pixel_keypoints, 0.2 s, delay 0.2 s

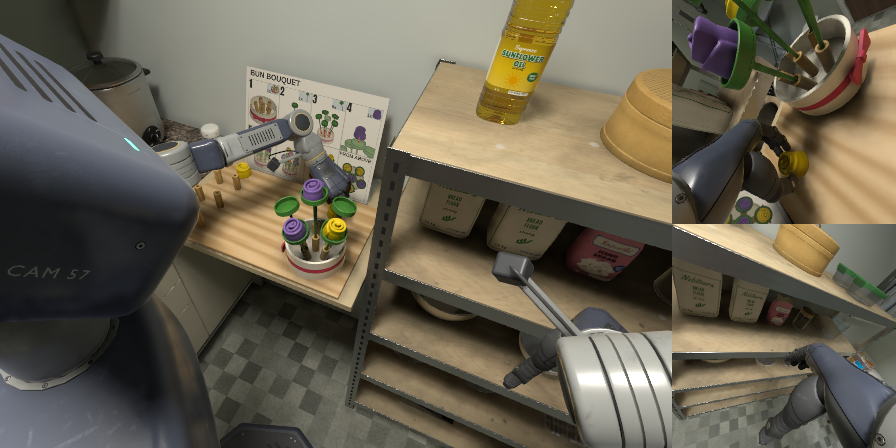R 260 162 430, -6 56 83, 86 -39 33, 96, tips 15 -12 123, 21 106 124, 4 106 125, -13 107 122, -28 104 102. L -4 -50 954, 17 56 81, -61 -59 53, 35, tips 15 -23 124, 24 -73 125, 7 -72 125, -10 -40 63, -21 -39 57. Base. Camera 699, 3 -69 -72

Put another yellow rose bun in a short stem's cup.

R777647499675731500737659500t500500500 L489419485494458482503470491t501496499i500504500m500502500r500499497l500499497 B500500500
